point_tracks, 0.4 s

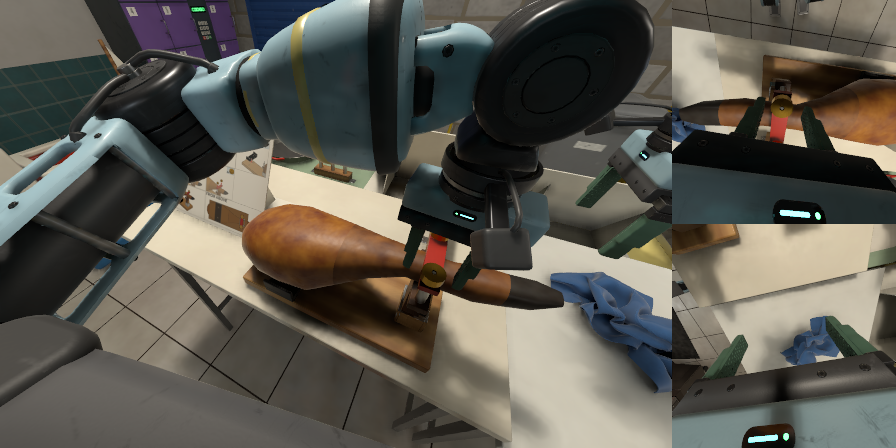R 408 -3 351, 0 71 70, 42 -64 65, 110. L 124 55 286, 0 71 70, -86 -36 37, 51. Base. Head 14 45. Camera 480, 0 -71 -70
0: (681.2, 148.0, 0.267)
1: (614.6, 251.2, 0.309)
2: (585.8, 197.7, 0.393)
10: (474.2, 188.0, 0.202)
11: (405.8, 254.6, 0.299)
12: (463.3, 279.0, 0.273)
base: (0.000, 0.000, 0.000)
head: (0.248, 0.779)

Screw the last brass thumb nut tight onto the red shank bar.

0: (681.3, 147.9, 0.267)
1: (614.6, 251.2, 0.309)
2: (585.8, 197.6, 0.393)
10: (410.1, 139.6, 0.184)
11: (359.4, 227.2, 0.281)
12: (416.3, 250.6, 0.255)
